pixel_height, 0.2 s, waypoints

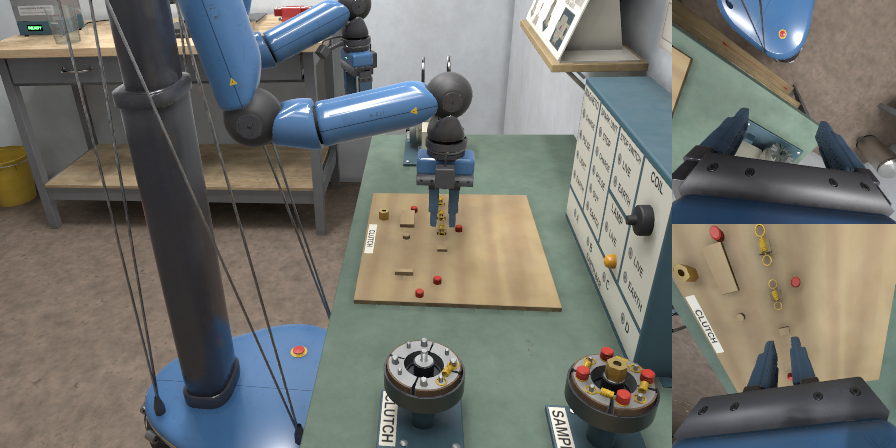R 165 515 939, -1 100 -1, 99 1 -17, 21. L 31 439 1409, 0 100 0, -30 0 95, 94. Base. Camera 593, -2 48 88, 100 5 0

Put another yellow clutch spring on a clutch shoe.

R442207074501494500500 L357100154 B500500500
